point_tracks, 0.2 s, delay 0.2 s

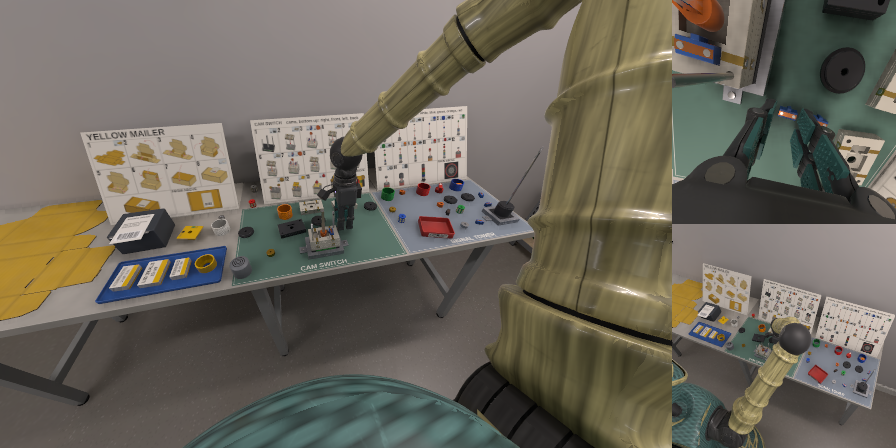R 25 -11 744, -1 75 66, -21 -64 74, 31. Base. Camera 517, 0 -75 -66
0: (343.7, 188.8, 0.665)
1: (344.4, 224.6, 0.725)
2: (340.8, 214.9, 0.763)
base: (0.000, 0.000, 0.000)

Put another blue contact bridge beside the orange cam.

0: (343.8, 190.8, 0.670)
1: (344.4, 226.2, 0.730)
2: (340.9, 216.5, 0.768)
